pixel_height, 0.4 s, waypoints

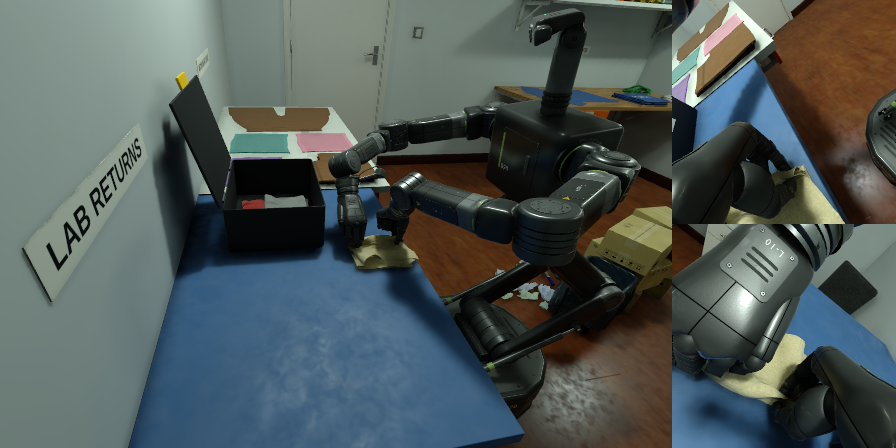R 88 562 796, 5 100 -6, 18 -7 -98, 0, tips 16 39 122, 16 56 124, 6 44 71, -10 41 63, -21 40 57. L 202 562 818, 7 99 -8, 18 -9 -98, 0, tips 16 -39 122, 17 -55 123, 7 -44 66, -10 -40 59, -21 -40 53. Base. Camera 577, 3 53 84, 100 -5 0

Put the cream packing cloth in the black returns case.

R356242014499500500500t501512496i502488496m500500495r500500495l500500497 L395240014499500499500t501490497i501512496m500499497r500499498l500499498 B500500500
